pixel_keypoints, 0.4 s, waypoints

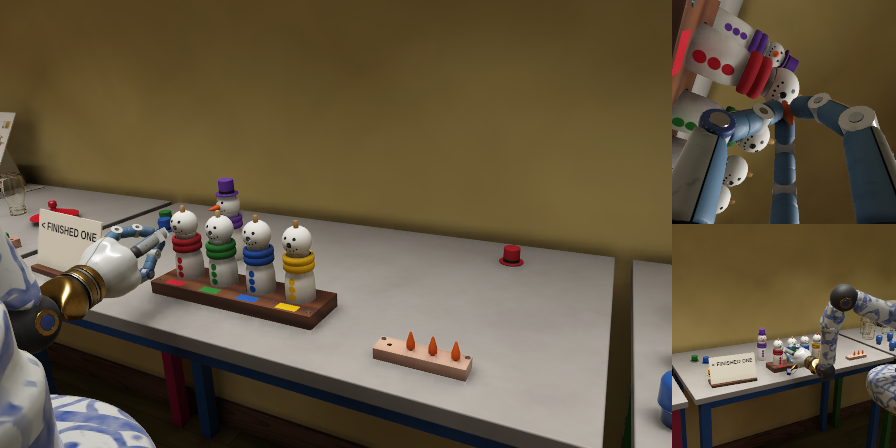R -290 24 850, 32 -38 87, -8 -92 -38, 6, tips 0 -9 146, 13 7 145, -7 5 146. Base. Camera 392, -4 -95 -31

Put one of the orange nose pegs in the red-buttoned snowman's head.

R275567511327526507325509510t500507496i490493494m509497495 B499500500
